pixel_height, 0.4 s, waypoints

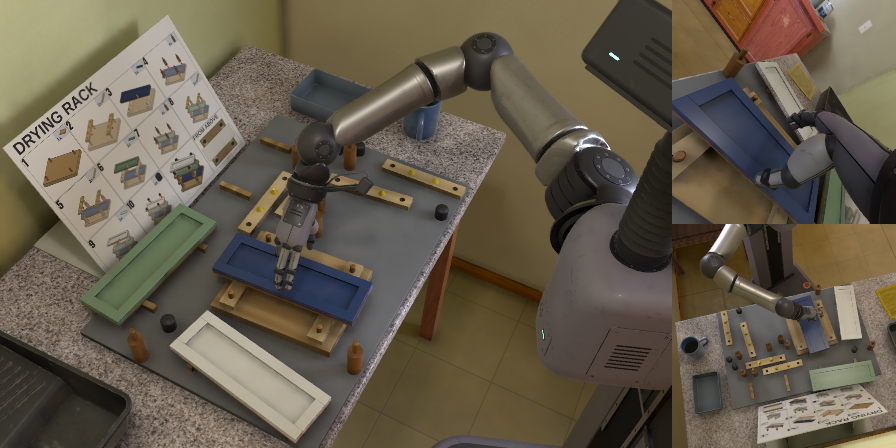R -48 955 752, -1 100 1, -42 1 -91, 81, tips 13 2 104, 20 98 99, 4 99 103, -8 34 55. Base. Camera 1055, 1 75 66, 100 -1 0

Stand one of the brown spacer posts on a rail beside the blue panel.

R294220130500500500460t500512500i500468506m501469502r500500499 B500500500
